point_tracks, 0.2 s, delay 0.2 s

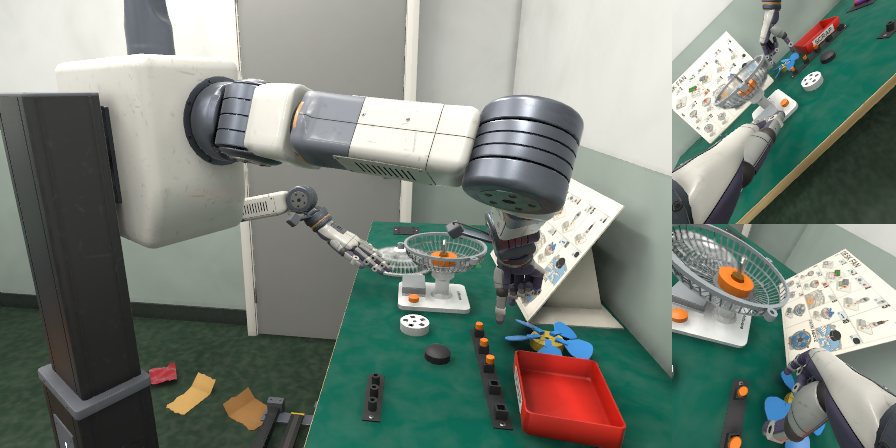R 334 164 886, 0 96 28, 56 -23 80, 49, tips 15 3 124, 15 91 125, 6 44 74, -10 40 64, -22 40 58. L 26 130 1136, 9 96 25, -94 0 34, 29, tips 56 -104 74, 26 -141 100, 4 -153 102, -18 -145 97, -40 -122 85. Base. Camera 1356, -1 -96 -29
0: (512.0, 249.1, 0.852)
1: (500.9, 314.0, 0.858)
2: (510.1, 300.5, 0.913)
3: (0.015, 0.003, 0.124)
4: (0.015, 0.091, 0.125)
5: (0.006, 0.044, 0.074)
6: (-0.010, 0.040, 0.064)
7: (-0.022, 0.040, 0.058)
10: (341.1, 228.8, 1.106)
11: (336.1, 274.3, 1.145)
12: (354.4, 275.1, 1.128)
13: (0.056, -0.104, 0.074)
14: (0.026, -0.141, 0.100)
15: (0.004, -0.153, 0.102)
16: (-0.018, -0.145, 0.097)
17: (-0.040, -0.122, 0.085)
base: (0.000, 0.000, 0.000)

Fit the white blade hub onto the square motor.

0: (473.2, 248.1, 0.872)
1: (455.4, 308.8, 0.889)
2: (480.9, 300.9, 0.922)
3: (0.014, 0.003, 0.124)
4: (0.014, 0.091, 0.125)
6: (-0.010, 0.040, 0.066)
7: (-0.022, 0.039, 0.060)
10: (341.1, 228.8, 1.106)
11: (336.1, 274.2, 1.145)
12: (354.5, 275.0, 1.128)
13: (0.056, -0.104, 0.075)
14: (0.026, -0.144, 0.096)
15: (0.004, -0.154, 0.102)
17: (-0.040, -0.123, 0.085)
